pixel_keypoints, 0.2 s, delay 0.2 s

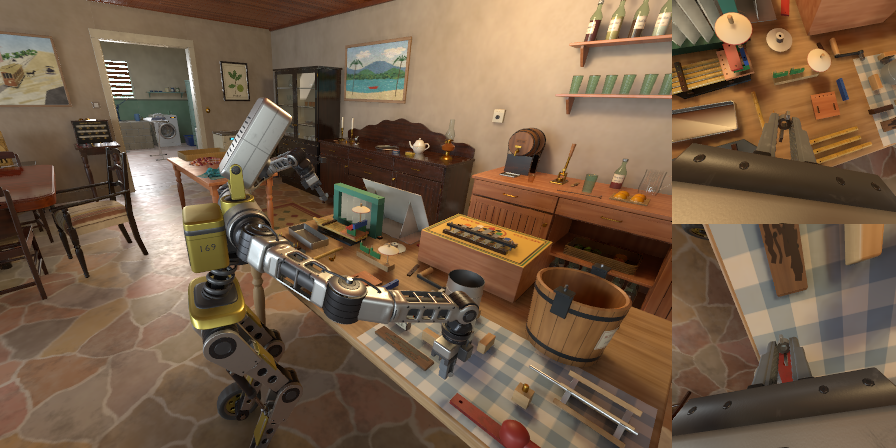R 292 389 819, -3 92 40, 77 -23 59, 17. L -51 -115 1324, 51 74 45, 24 38 -89, 17. Base. Camera 729, 2 -92 -39

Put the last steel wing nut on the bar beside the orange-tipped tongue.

R603624527589674545595671528 L472425500488460506486458494 B500500500
